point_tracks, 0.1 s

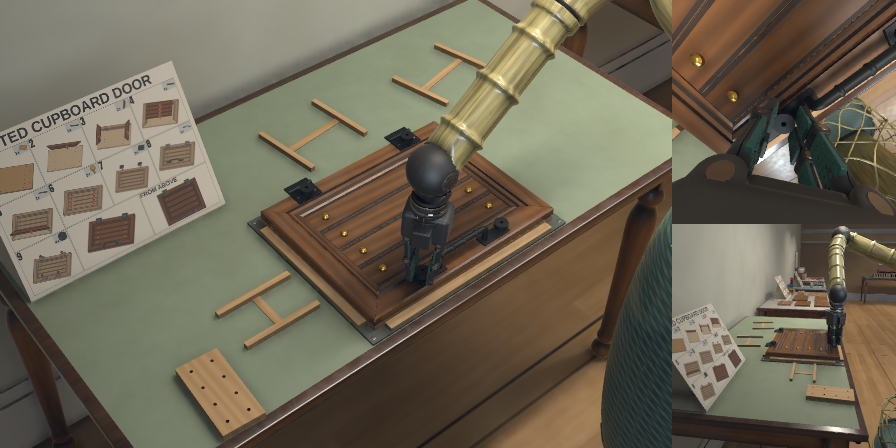R 155 76 1767, -1 71 71, 95 22 -21, 25. Base. Camera 1361, 1 -71 -70
0: (426.6, 217.6, 1.682)
1: (409.7, 262.7, 1.772)
2: (434.0, 268.3, 1.762)
base: (0.000, 0.000, 0.000)

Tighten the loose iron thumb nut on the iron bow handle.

0: (426.7, 217.6, 1.683)
1: (412.1, 264.1, 1.770)
2: (431.6, 266.9, 1.765)
